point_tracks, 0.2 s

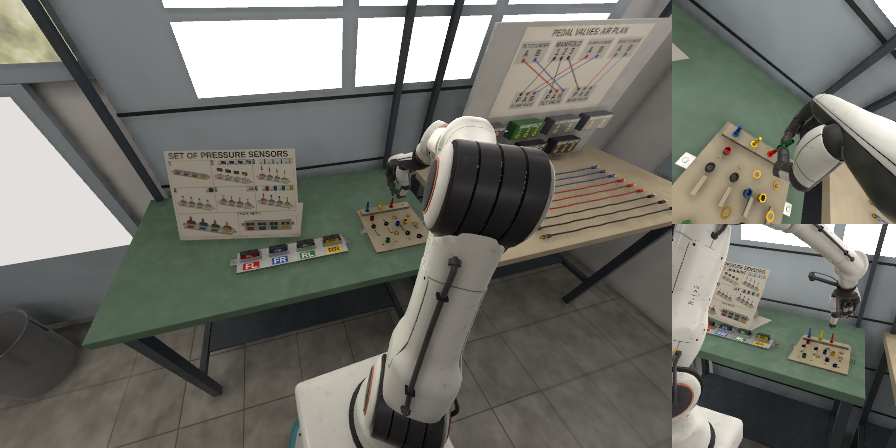R 215 -115 878, 0 71 71, -24 -69 69, 0, tips 25 53 154, 26 78 157, 9 64 89, -14 60 80, -31 60 72. Base. Camera 1492, 0 -72 -70
0: (399.5, 162.7, 0.793)
1: (394.5, 193.3, 0.871)
2: (392.2, 190.0, 0.885)
3: (0.025, 0.053, 0.154)
4: (0.026, 0.078, 0.157)
5: (0.009, 0.064, 0.089)
6: (-0.014, 0.060, 0.080)
7: (-0.031, 0.060, 0.072)
base: (0.000, 0.000, 0.000)

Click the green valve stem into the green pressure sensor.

0: (388.9, 160.2, 0.760)
1: (384.7, 192.4, 0.837)
2: (382.5, 189.0, 0.851)
3: (0.026, 0.060, 0.150)
4: (0.028, 0.070, 0.152)
